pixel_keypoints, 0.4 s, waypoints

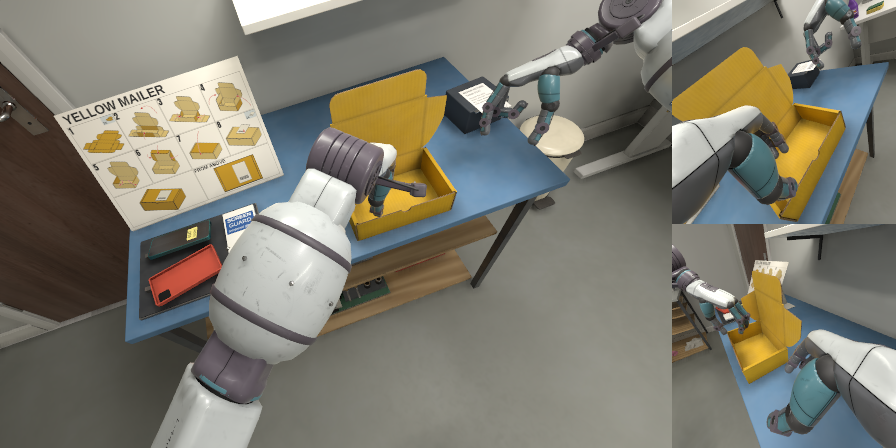R 368 -196 681, -12 89 43, -84 -32 43, 49, tips 21 11 153, 21 105 155, 9 54 93. L 92 -58 667, 15 52 84, -23 85 -48, 45, tips 22 -25 153, 30 -90 155, 6 -91 155. Base. Camera 1426, -12 -54 -83

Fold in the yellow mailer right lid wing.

R680255561667348540635332547i500499500 L540397593540468583544437576t500500500i500500500m500500500 B500500500
